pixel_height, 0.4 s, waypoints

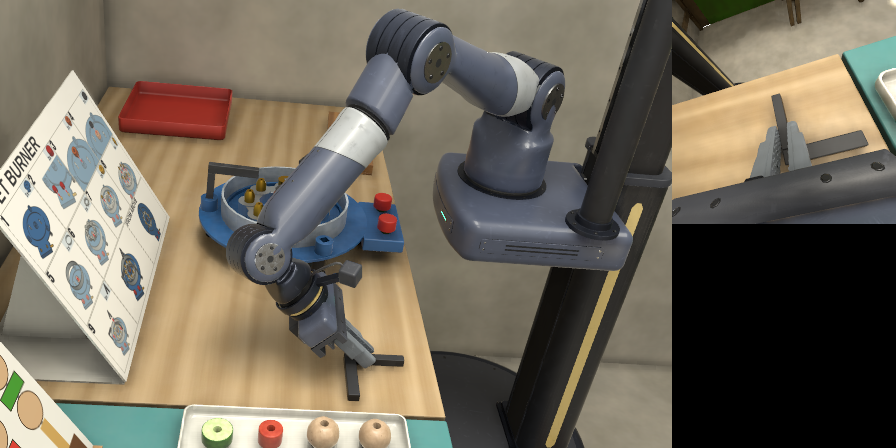R 118 684 802, 71 71 4, 6 0 -100, 11. Base. Camera 701, 6 51 86, 99 -11 0

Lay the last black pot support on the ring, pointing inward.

R367319074506505501489 B500500500
